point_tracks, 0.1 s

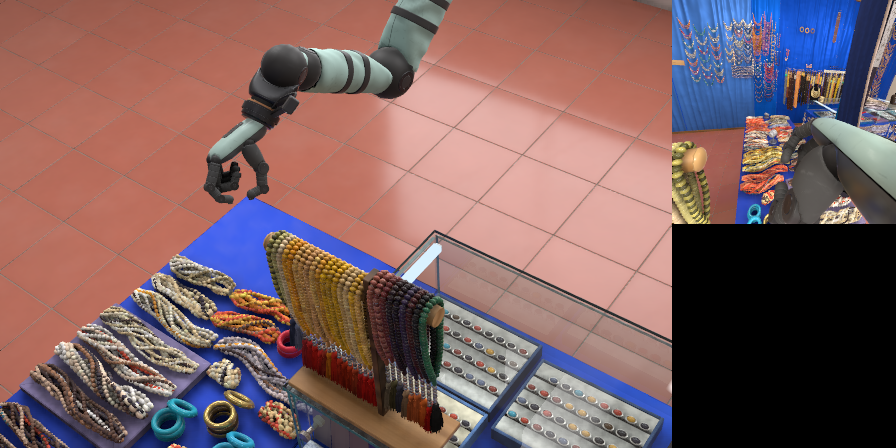R -158 -35 1601, 14 98 17, -94 19 -28, 13, tips 15 26 108, 22 64 109, 5 43 75, -11 40 66, -27 38 60. Base. Camera 1360, -10 -71 -69
0: (226.8, 129.4, 1.581)
1: (248.3, 200.1, 1.605)
2: (228.9, 203.7, 1.596)
3: (0.015, 0.026, 0.108)
4: (0.022, 0.064, 0.109)
5: (0.005, 0.043, 0.075)
6: (-0.011, 0.040, 0.066)
7: (-0.027, 0.038, 0.060)
base: (0.000, 0.000, 0.000)

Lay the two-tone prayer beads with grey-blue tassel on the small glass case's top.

0: (229.1, 138.2, 1.598)
1: (252.7, 208.1, 1.605)
2: (234.5, 211.8, 1.597)
3: (0.015, 0.027, 0.108)
4: (0.022, 0.062, 0.109)
5: (0.005, 0.044, 0.074)
7: (-0.027, 0.037, 0.060)
